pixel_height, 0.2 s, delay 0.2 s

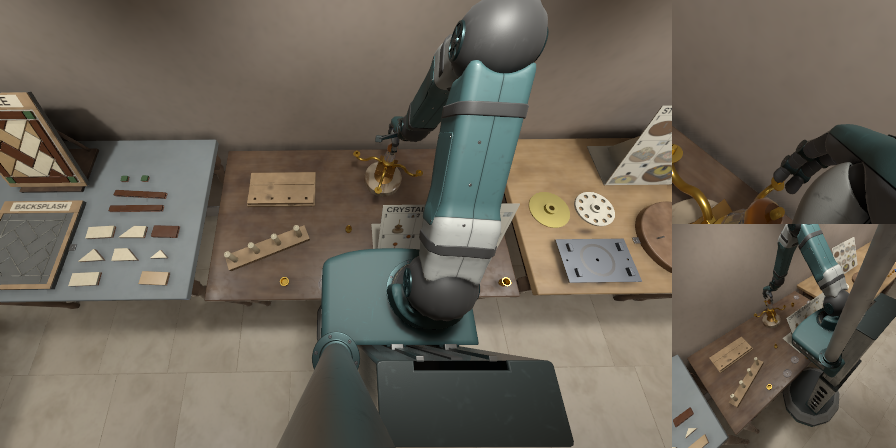R 197 741 589, 1 100 -1, 7 1 100, 54, tips 15 12 125, 24 81 126, 6 81 125. Base. Head 0 69. Camera 988, 0 93 36, 100 0 0

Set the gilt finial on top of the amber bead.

R375145247500485499499t500499500i500500500m500500500 B500500500 E500499
